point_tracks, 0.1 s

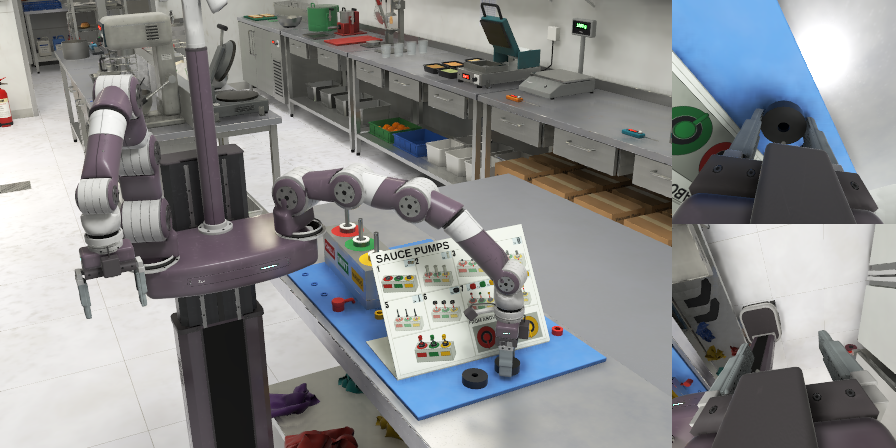R -428 156 1479, 4 93 37, -91 19 -36, 94. L 402 328 1792, 5 93 37, -30 37 -88, 58. Base. Camera 1023, -4 -93 -37
0: (105.0, 246.8, 1.435)
1: (144.0, 296.8, 1.500)
2: (84.2, 310.1, 1.459)
10: (507.7, 317.4, 1.747)
11: (504.3, 371.3, 1.758)
12: (507.7, 353.7, 1.826)
base: (0.000, 0.000, 0.000)

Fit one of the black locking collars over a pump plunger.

0: (104.7, 246.7, 1.435)
1: (143.8, 296.7, 1.500)
2: (84.0, 310.0, 1.459)
10: (505.3, 304.1, 1.739)
11: (504.9, 357.2, 1.753)
12: (502.2, 342.1, 1.815)
